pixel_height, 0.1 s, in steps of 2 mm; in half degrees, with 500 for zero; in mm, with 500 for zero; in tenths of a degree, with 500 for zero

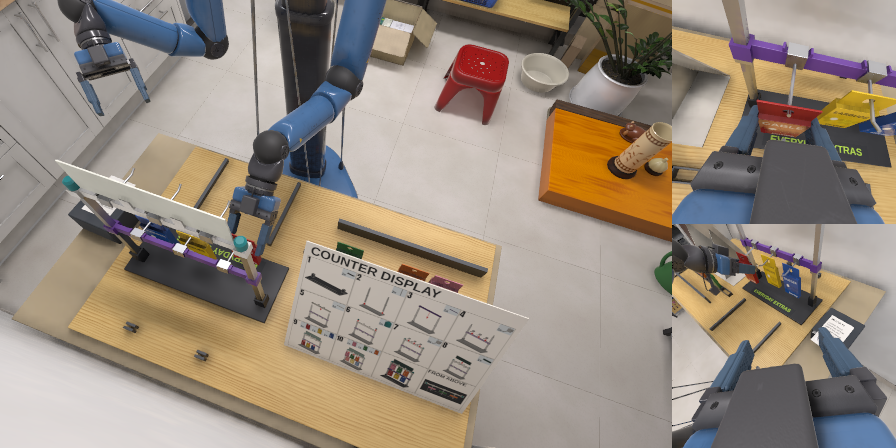R -461 651 661, 38 56 -74, -89 0 -46, 94. L -164 769 361, -26 61 -75, -94 0 33, 65. Base. Camera 1763, 5 88 48, 100 -5 0

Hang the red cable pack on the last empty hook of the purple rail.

R121102556 L241248497500500500498 B500500500
